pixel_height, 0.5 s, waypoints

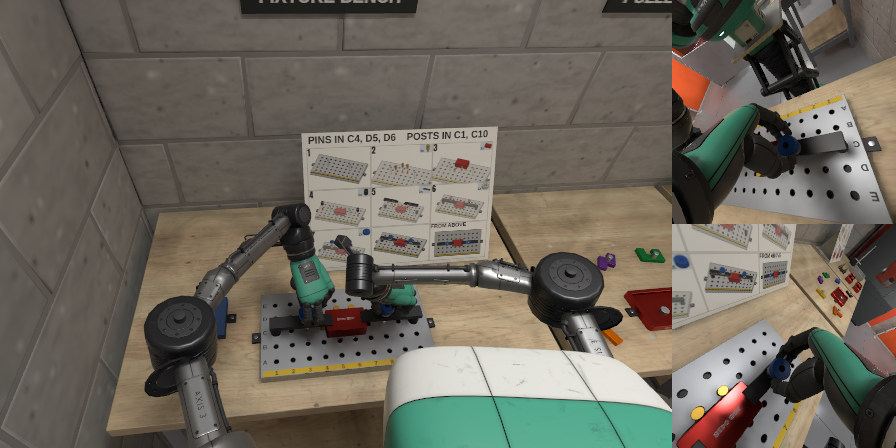R 146 792 526, -3 100 3, 90 1 44, 29, tips 15 24 124, 25 68 126, 6 68 125, -10 43 56, -22 42 51. L -33 790 505, 1 100 1, -44 0 90, 28, tips 14 -24 124, 24 -68 125, 5 -67 125, -10 -42 56, -22 -41 51. Base. Camera 888, 3 71 70, 100 -4 0

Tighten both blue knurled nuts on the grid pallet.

R386305097501411497508t499497500i500504500m500505500r500500500l500500500 L305311096500411500508t501504500i500495500m500494500r500501501l501500501 B500500500
